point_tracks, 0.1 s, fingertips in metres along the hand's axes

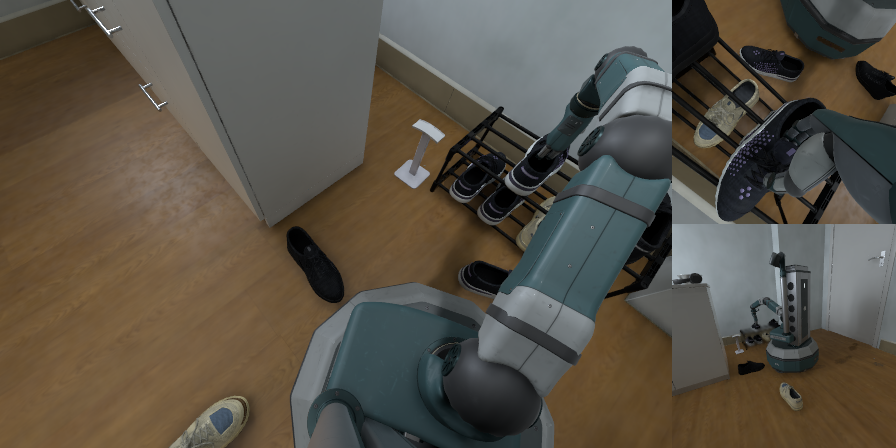R 597 -215 799, 46 -2 89, -58 75 32, 46, tips 15 18 124, 21 79 125, 4 80 125. Base. Head 20 63. Camera 948, 0 -45 -89
0: (568.0, 131.7, 0.692)
1: (567.8, 132.3, 0.788)
2: (547.5, 152.9, 0.810)
3 thumb: (0.015, 0.018, 0.124)
4 index: (0.021, 0.079, 0.125)
5 middle: (0.004, 0.080, 0.125)
base: (0.000, 0.000, 0.000)
head: (0.348, 1.099)

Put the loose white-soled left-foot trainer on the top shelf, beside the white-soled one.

0: (568.0, 131.8, 0.692)
1: (567.4, 132.7, 0.788)
2: (547.6, 152.7, 0.809)
3 thumb: (0.015, 0.017, 0.124)
4 index: (0.021, 0.077, 0.125)
5 middle: (0.004, 0.077, 0.125)
